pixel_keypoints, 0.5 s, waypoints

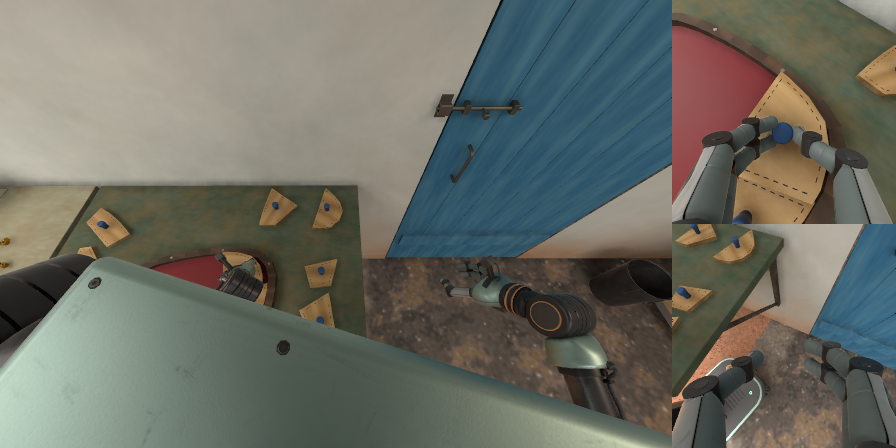R 310 136 633, -30 -8 95, 88 -41 24, 44, tips 0 -31 146, 12 30 147, -12 29 146. L -300 140 737, -41 0 91, 74 -58 33, 13, tips 0 16 145, 12 -15 146, -12 -15 146. Base. Camera 776, 0 -51 -86

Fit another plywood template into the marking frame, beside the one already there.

R658599500608583502624568499t500501499i500500500m500500500 L403583520405566516400572522t500485493i500512495m500513495 B500500500
